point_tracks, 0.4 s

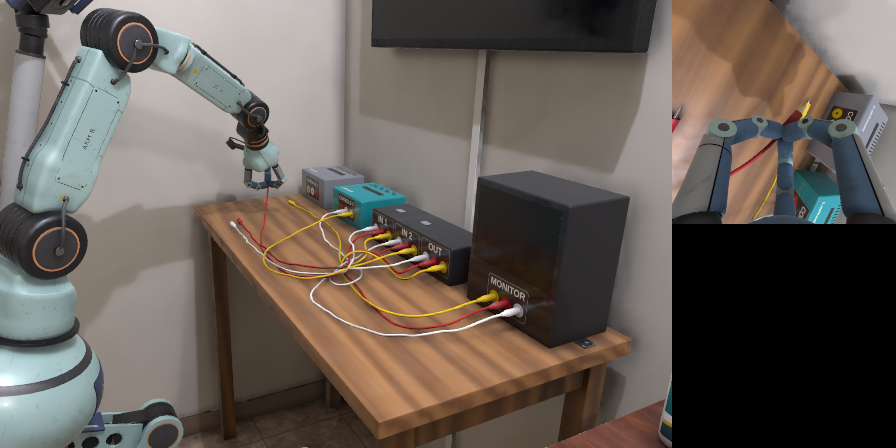R -178 -102 1455, 9 64 76, 85 -45 28, 1, tips 0 -9 133, 5 3 130, -7 6 134. Base. Camera 436, 1 -95 -31
0: (258.6, 150.7, 1.363)
1: (264.1, 185.9, 1.452)
2: (271.0, 182.6, 1.458)
3: (0.000, -0.009, 0.133)
4: (0.005, 0.003, 0.130)
5: (-0.007, 0.006, 0.134)
base: (0.000, 0.000, 0.000)

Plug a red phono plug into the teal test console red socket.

0: (260.1, 153.4, 1.345)
1: (279.1, 189.6, 1.422)
2: (286.2, 186.2, 1.420)
3: (0.000, 0.003, 0.124)
4: (-0.007, -0.004, 0.120)
5: (0.008, -0.005, 0.119)
